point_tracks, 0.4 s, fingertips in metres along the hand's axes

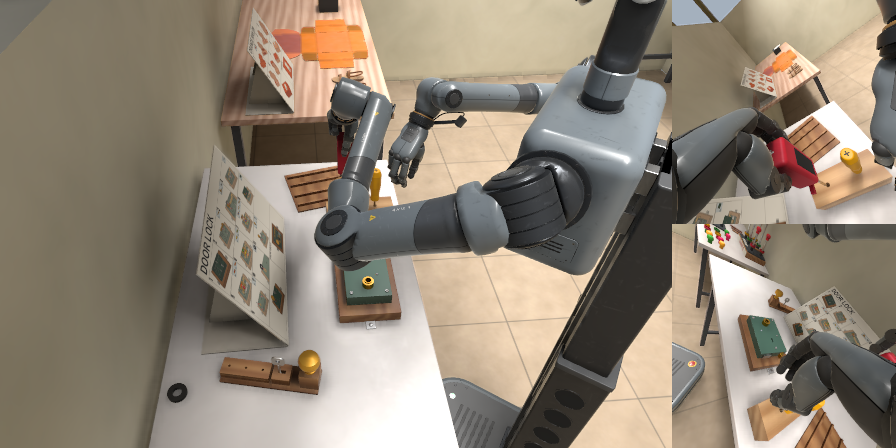R 184 -122 1296, 0 73 69, -68 50 -54, 24, tips 17 26 124, 25 67 125, 6 67 125, -13 40 67. L 27 -203 1262, 2 71 70, 21 68 -70, 35, tips 5 -20 122, 26 -70 125, 6 -73 125, -14 -43 56. Base. Camera 1005, -1 -73 -69
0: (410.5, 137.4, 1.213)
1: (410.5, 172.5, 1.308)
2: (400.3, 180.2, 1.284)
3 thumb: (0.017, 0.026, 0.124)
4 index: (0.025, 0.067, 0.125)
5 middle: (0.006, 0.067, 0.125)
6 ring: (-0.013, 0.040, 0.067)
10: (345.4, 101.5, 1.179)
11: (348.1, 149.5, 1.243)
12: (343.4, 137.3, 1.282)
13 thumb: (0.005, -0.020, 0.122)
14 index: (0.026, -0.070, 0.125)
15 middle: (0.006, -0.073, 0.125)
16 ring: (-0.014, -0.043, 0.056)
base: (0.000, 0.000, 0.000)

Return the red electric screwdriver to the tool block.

0: (410.6, 137.6, 1.212)
1: (410.6, 172.7, 1.306)
2: (400.4, 180.4, 1.282)
10: (345.2, 105.2, 1.184)
11: (347.1, 151.0, 1.255)
12: (343.5, 141.9, 1.282)
13 thumb: (0.013, -0.052, 0.113)
14 index: (0.025, -0.054, 0.121)
15 middle: (0.006, -0.056, 0.120)
